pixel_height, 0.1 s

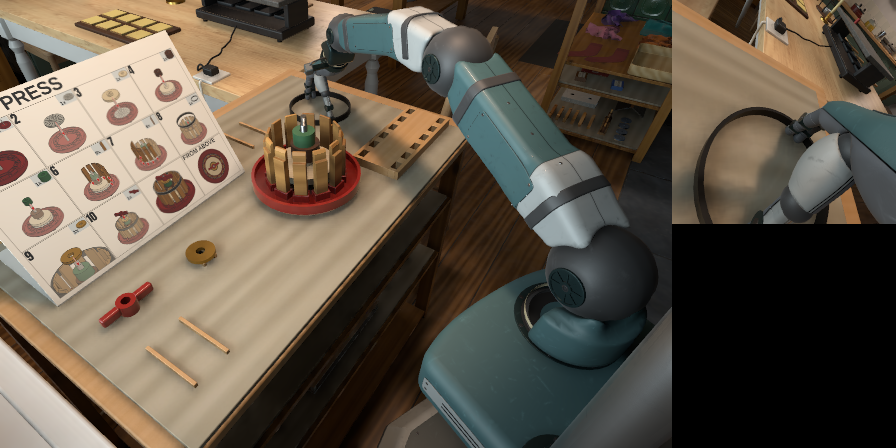R -42 548 1030, 1 100 -3, -45 3 89, 96, tips 15 -15 122, 21 109 123, 4 109 124. Base. Camera 572, 0 68 73, 100 0 0

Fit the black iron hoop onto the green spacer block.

R319105022499500500500t500492496i500512492m500513492 B500500500
